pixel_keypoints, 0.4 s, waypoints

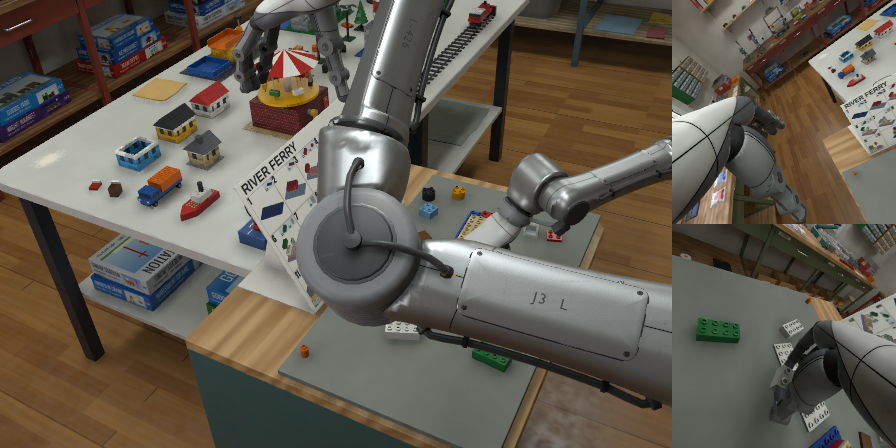R 279 120 1283, 10 78 61, -95 26 -18, 14, tips 16 30 122, 18 71 123, 7 48 68, -11 47 60. L -42 -173 829, 7 80 60, 90 21 -37, 104, tips 9 10 133, 25 -112 135, 6 -113 135, -11 -113 131. Base. Camera 957, -6 -80 -60

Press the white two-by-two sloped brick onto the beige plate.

R648443595654514585643515592t502520493i503481492m500500500r500499500 L454144500 B500500500
